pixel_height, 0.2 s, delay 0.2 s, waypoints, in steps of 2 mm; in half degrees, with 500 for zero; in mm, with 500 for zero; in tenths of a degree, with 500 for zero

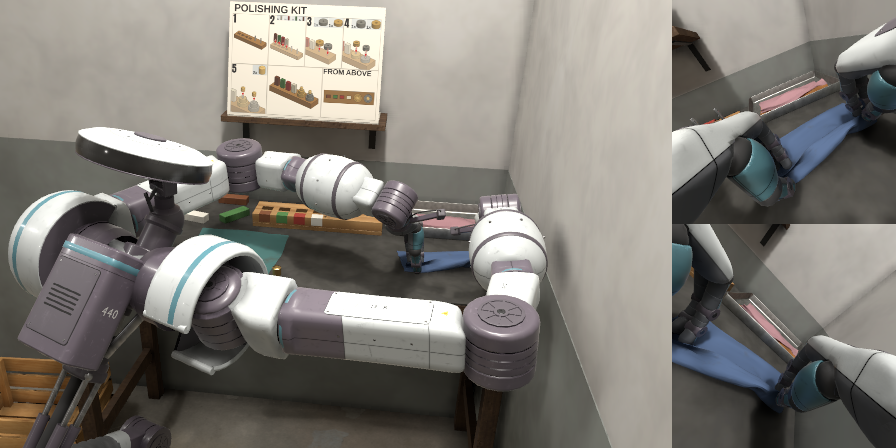R 406 735 1405, 23 95 22, 7 -24 97, 0, tips 22 54 154, 31 70 156, 6 59 154. L 224 759 1402, 21 98 3, -10 5 -99, 18, tips 22 -37 154, 30 -72 155, 6 -80 155. Base. Camera 1582, 1 43 91, 100 -3 0

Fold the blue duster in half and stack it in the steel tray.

R489253424500500500501t500512496i499487495m500497499 L416261411502499500484t500491500i500510499m500508500 B500500500
